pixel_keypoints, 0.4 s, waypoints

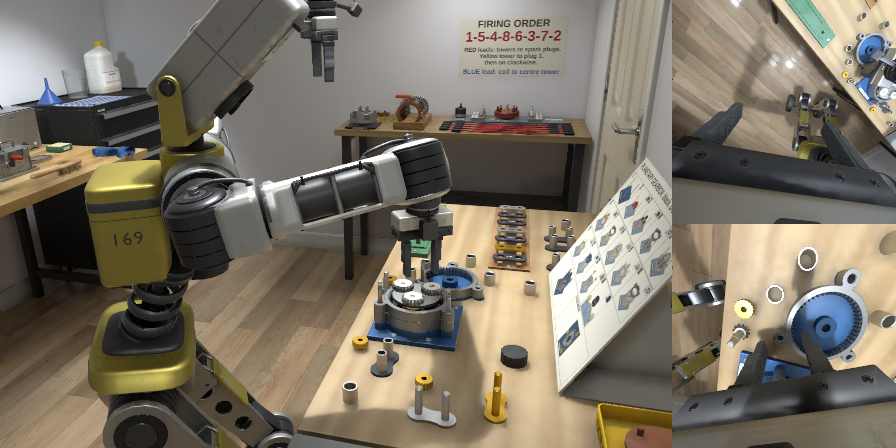R 170 89 1169, 3 94 34, 97 -11 22, 48. L -29 -337 1307, 3 94 35, 24 33 -91, 110. Base. Camera 1366, -3 -94 -35

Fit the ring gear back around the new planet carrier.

R584500507568586508597580507 L484190500 B500500500
